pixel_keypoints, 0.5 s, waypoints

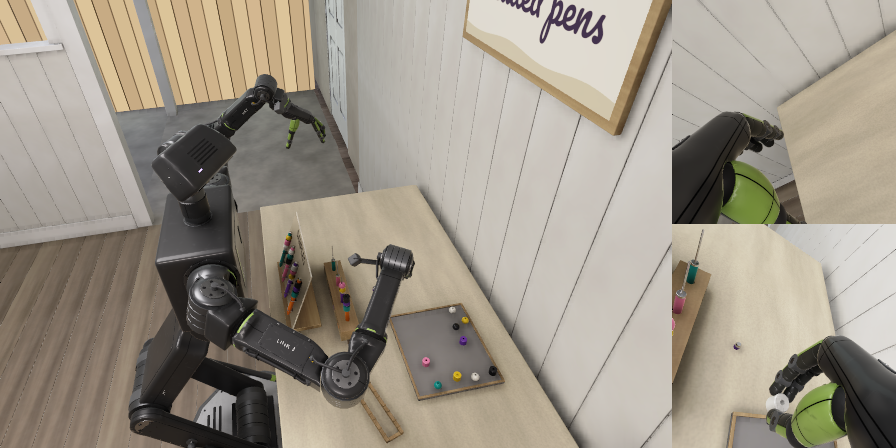R 153 173 1213, 5 79 61, 18 -61 77, 12, tips 15 33 124, 23 59 125, 6 60 126, -10 43 55, -22 42 51. L -101 -272 1471, 5 79 62, -95 22 -21, 96, tips 15 12 123, 21 -106 124, 4 -106 125, -13 -107 122, -28 -104 102. Base. Camera 1035, -5 -79 -62

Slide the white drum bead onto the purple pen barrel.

R515519511516571514515565507t501507498i499497499m500496499r500500500l501499501 L465326500452382500485372500t500500500
